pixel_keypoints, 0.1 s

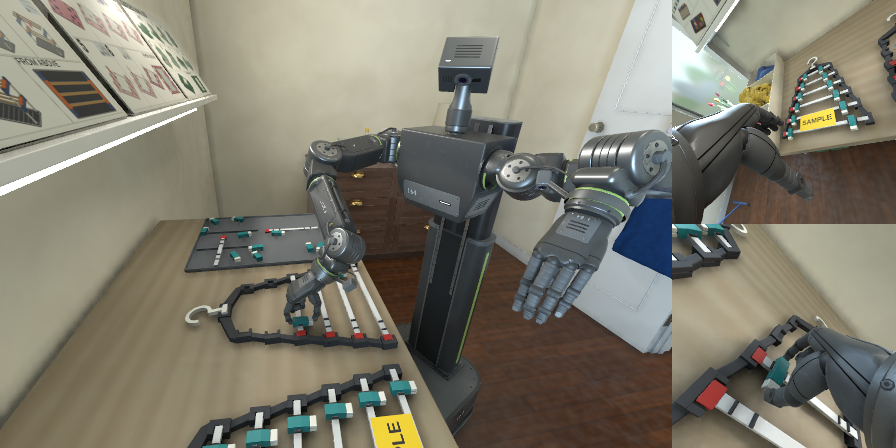R -78 218 701, -3 90 43, -98 6 -21, 28, tips 13 10 105, 13 65 105, 5 38 53, -9 36 47, -18 35 42. L 279 94 421, -4 90 43, 78 -24 57, 81, tips 13 10 103, 18 -89 104, 3 -90 105, -11 -90 102, -24 -88 86. Base. Camera 523, 4 -91 -42

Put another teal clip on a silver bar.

R465576501478638502454643500t500499500i500501500m500500500r500500500l500500500 L731481500 B500500500
